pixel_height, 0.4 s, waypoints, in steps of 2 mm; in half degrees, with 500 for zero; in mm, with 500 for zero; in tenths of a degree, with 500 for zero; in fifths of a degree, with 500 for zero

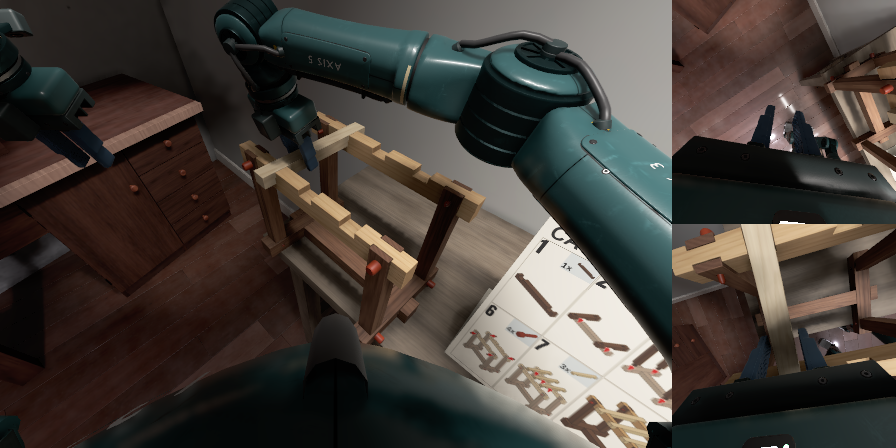R -60 289 423, 19 97 17, 68 -1 -73, 40. L -350 230 336, 0 97 26, 100 0 0, 26. Base. Head 0 48. Camera 1357, 0 74 67, 100 0 0

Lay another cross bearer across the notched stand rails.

R299147544500500500500 L090156564500500500501 E500499
